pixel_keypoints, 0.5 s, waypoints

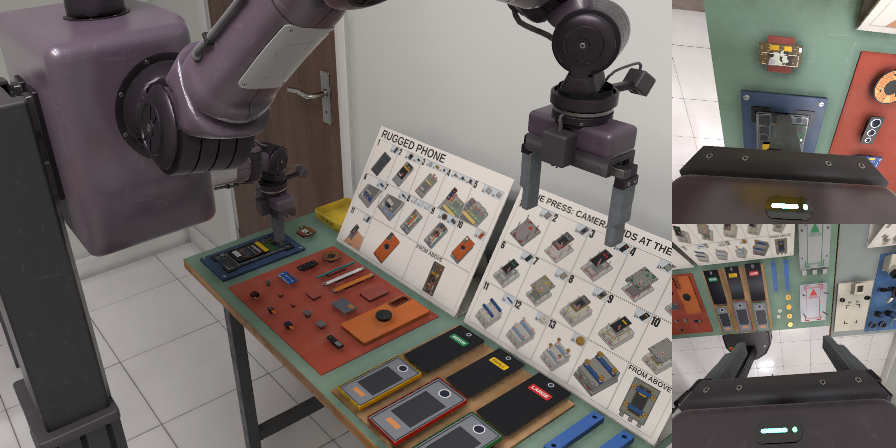R 275 -10 810, 5 88 47, 57 36 -74, 110. L -140 31 1692, 6 88 47, 57 36 -74, 0. Base. Camera 838, -6 -88 -47

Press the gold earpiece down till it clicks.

R743340501689458501779515501 L438454501445522501441518501 B500500500
